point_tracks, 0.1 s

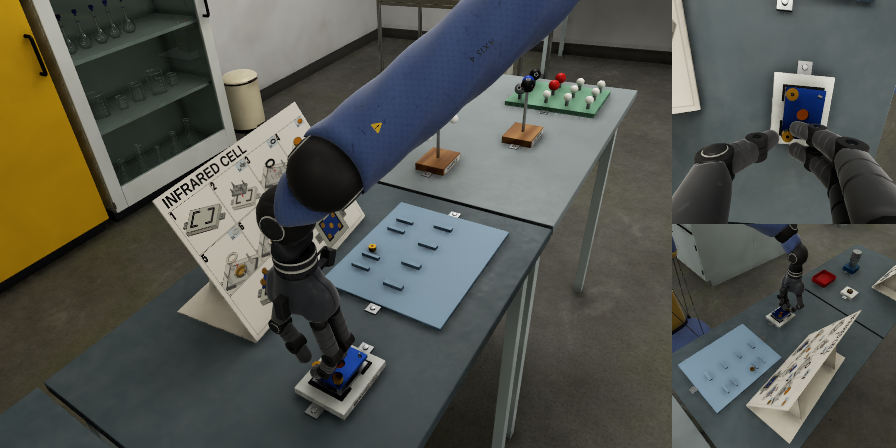R -35 202 813, 10 82 57, 82 25 -51, 12, tips 0 -18 176, 15 17 178, -15 17 178. Camera 684, -10 -82 -57
0: (301.5, 297.3, 0.745)
1: (303.6, 351.4, 0.821)
2: (320.7, 359.5, 0.805)
3: (0.000, -0.018, 0.176)
4: (0.015, 0.017, 0.178)
5: (-0.015, 0.017, 0.178)

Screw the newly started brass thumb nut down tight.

0: (301.7, 297.9, 0.743)
1: (301.4, 354.9, 0.815)
2: (322.0, 357.4, 0.807)
